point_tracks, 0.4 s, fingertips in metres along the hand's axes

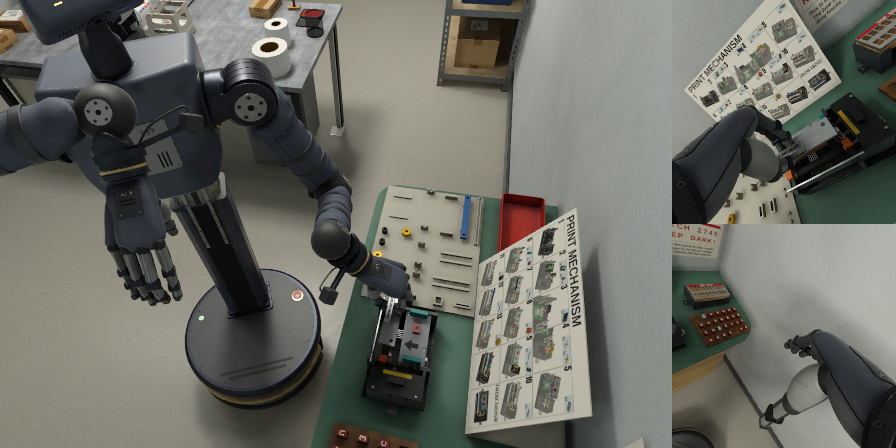R -242 54 674, 8 61 79, 22 76 -61, 96, tips 15 -12 123, 21 106 124, 4 106 125, -13 107 122, -28 104 102. L 114 174 952, 14 62 77, -96 -11 27, 7, tips 15 -34 124, 24 -56 125, 6 -56 126, -10 -43 56, -22 -42 51. Base. Camera 1020, -8 -61 -79
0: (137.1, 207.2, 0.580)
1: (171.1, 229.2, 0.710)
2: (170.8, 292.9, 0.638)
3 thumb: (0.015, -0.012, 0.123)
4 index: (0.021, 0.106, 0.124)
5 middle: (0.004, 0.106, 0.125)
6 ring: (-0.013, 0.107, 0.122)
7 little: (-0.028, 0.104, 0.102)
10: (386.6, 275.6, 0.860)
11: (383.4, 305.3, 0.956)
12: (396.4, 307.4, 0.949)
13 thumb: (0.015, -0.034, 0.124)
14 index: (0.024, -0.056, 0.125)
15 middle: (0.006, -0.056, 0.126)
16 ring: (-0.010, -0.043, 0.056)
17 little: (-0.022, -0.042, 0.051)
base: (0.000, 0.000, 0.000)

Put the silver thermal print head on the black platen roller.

0: (137.4, 206.5, 0.580)
1: (171.3, 228.6, 0.710)
2: (171.0, 292.2, 0.639)
10: (383.8, 285.7, 0.869)
11: (382.6, 314.6, 0.964)
12: (392.0, 316.2, 0.958)
13 thumb: (0.017, -0.057, 0.115)
14 index: (0.021, -0.044, 0.121)
15 middle: (0.005, -0.044, 0.120)
17 little: (-0.021, -0.042, 0.051)
